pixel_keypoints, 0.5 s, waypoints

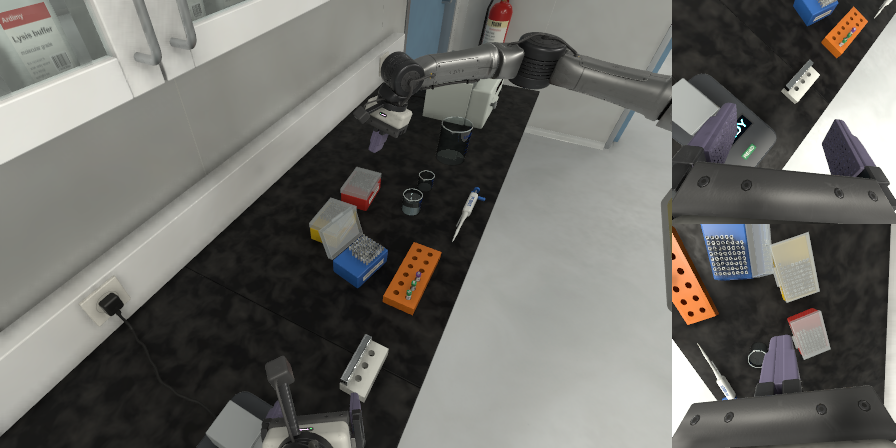R 98 -190 906, -25 74 63, -80 -52 30, 0. L -25 258 510, 7 -1 100, 99 -13 -7, 94. Camera 764, -2 -71 -70

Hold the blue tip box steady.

R537351507520418506514410507 L453680903513649787457630830
